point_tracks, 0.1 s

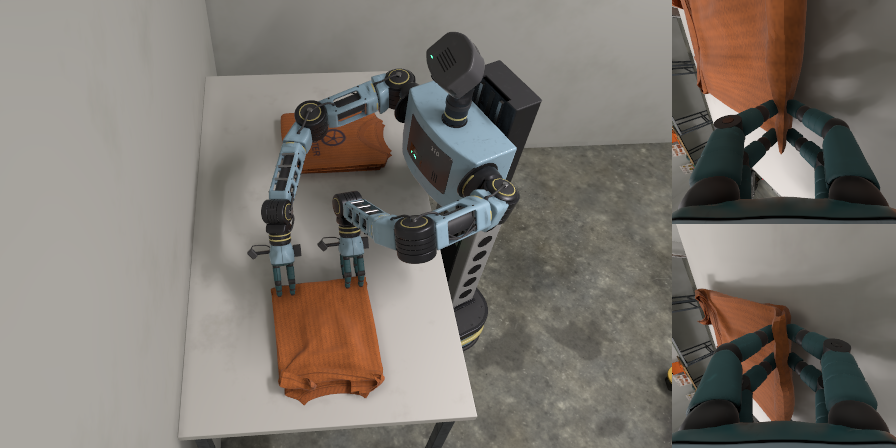R -139 180 1681, 8 96 25, -14 -24 96, 3, tips 18 -12 131, 19 8 131, -19 8 131, -19 -10 132. L 48 159 1703, 8 96 25, -14 -24 96, 3, tips 19 8 131, 19 -11 132, -19 -11 132, -19 9 131. Base. Camera 1492, 3 -61 -79
0: (280.0, 246.8, 1.651)
1: (284.7, 289.8, 1.670)
2: (284.2, 286.9, 1.692)
3: (0.018, -0.012, 0.131)
4: (0.019, 0.008, 0.131)
5: (-0.019, 0.008, 0.131)
6: (-0.019, -0.010, 0.132)
10: (349.4, 238.8, 1.672)
11: (351.7, 278.6, 1.714)
12: (353.0, 281.3, 1.692)
13: (0.019, 0.008, 0.131)
14: (0.019, -0.011, 0.132)
15: (-0.019, -0.011, 0.132)
16: (-0.019, 0.009, 0.131)
base: (0.000, 0.000, 0.000)

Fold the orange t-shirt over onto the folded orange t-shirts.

0: (280.0, 241.8, 1.629)
1: (284.5, 284.9, 1.653)
2: (284.1, 282.3, 1.672)
3: (0.018, 0.017, 0.114)
4: (0.019, -0.032, 0.100)
5: (-0.019, -0.029, 0.102)
6: (-0.019, 0.030, 0.101)
10: (350.2, 233.9, 1.652)
11: (352.5, 274.0, 1.695)
12: (353.8, 276.6, 1.676)
13: (0.019, -0.020, 0.113)
14: (0.019, 0.031, 0.100)
15: (-0.019, 0.029, 0.101)
16: (-0.019, -0.030, 0.101)
